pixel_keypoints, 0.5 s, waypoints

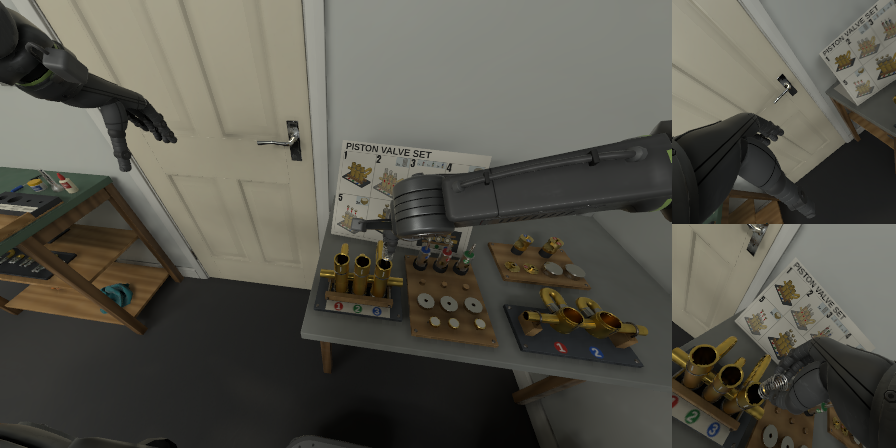R 111 43 486, 0 73 68, 16 -67 72, 17, tips 12 25 104, 20 55 105, 5 53 105, -8 35 47, -18 35 43. L -302 -120 383, 0 73 68, -15 67 -72, 81, tips 13 10 103, 18 -89 104, 3 -90 105, -11 -90 102, -24 -88 86. Base. Camera 559, 0 -73 -68

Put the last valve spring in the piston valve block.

R560473530550545536550533514t501511497i498494498m500495498r499501499l500500500 L263256499289411500334369500 B500500500
